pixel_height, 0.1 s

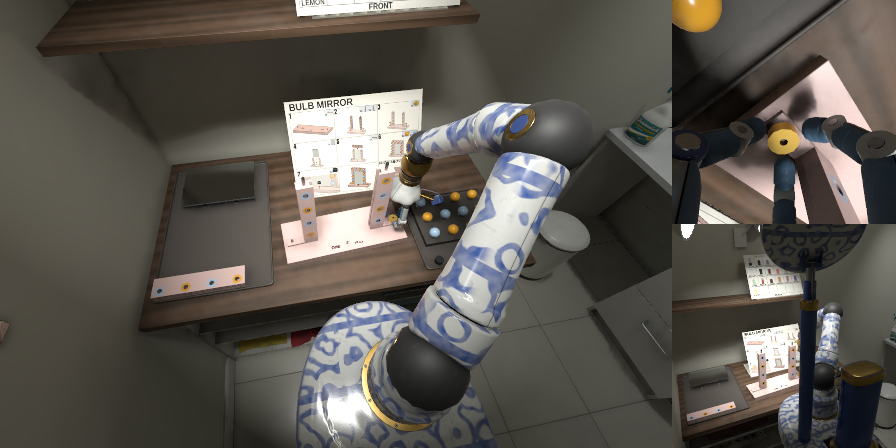R 175 707 519, -11 99 -7, -80 -14 -59, 33, tips 0 -25 147, 21 12 147, -21 13 147. Base. Head -10 55. Camera 756, 0 82 57, 100 0 0

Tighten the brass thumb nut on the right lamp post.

R393216045500493499491t500505500i496497500m504497500 B500500500 E500500
